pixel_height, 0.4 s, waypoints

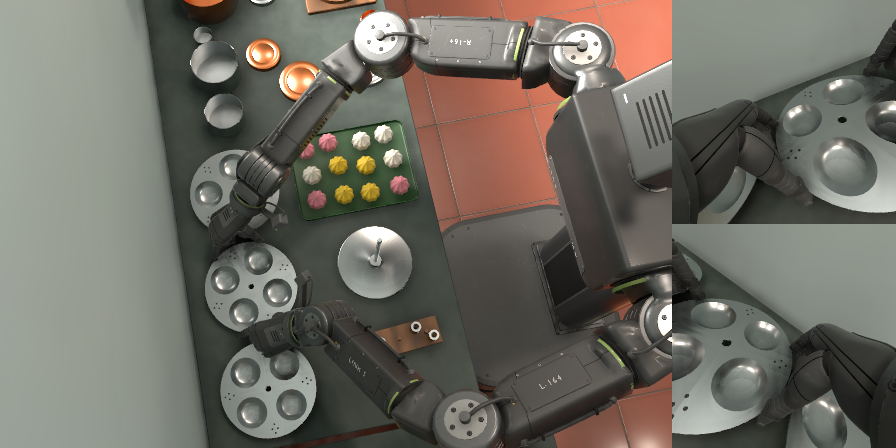R -186 1392 346, 12 95 -28, -92 0 -39, 56, tips 10 -7 104, 11 88 104, 5 37 58, -8 34 52, -18 33 47. L -129 1393 209, -12 95 29, 92 0 40, 59, tips 10 10 103, 10 -86 104, 5 -36 61, -8 -34 54, -18 -33 49. Base. Camera 1402, 0 96 27, 100 0 0

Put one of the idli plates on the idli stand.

R239243058500502500485t503508502i502497502m500500500r500500500l500500500 L267316058500503500484t502495502i502505502m500500499r500500499l500500498 B500500500
